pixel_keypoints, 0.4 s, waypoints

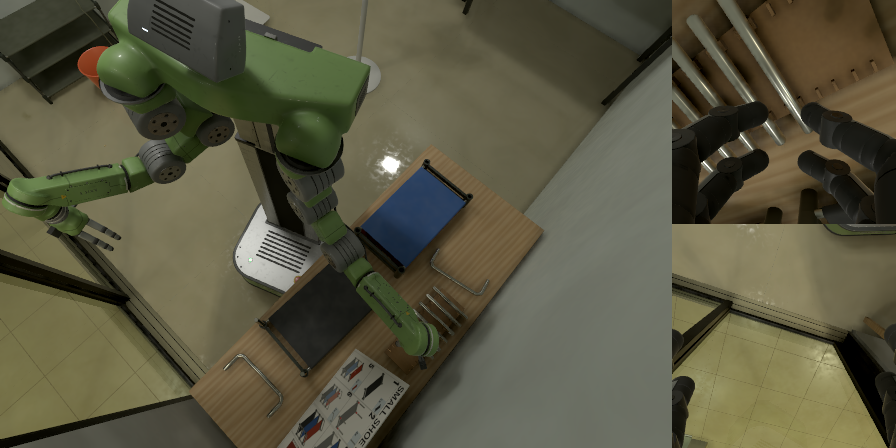R -716 26 1102, -3 35 94, 92 37 -11, 126, tips 18 -74 147, 18 74 147, -18 74 147, -18 -74 147. L 235 342 1179, 11 23 97, -97 22 5, 20, tips 19 18 147, 18 -18 147, -18 -18 147, -18 18 146. Base. Camera 1303, 3 -35 -94

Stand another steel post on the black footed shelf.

R230490500 L588669519573677511585662520t500500500i500500500m500500500r500500500 B500500500
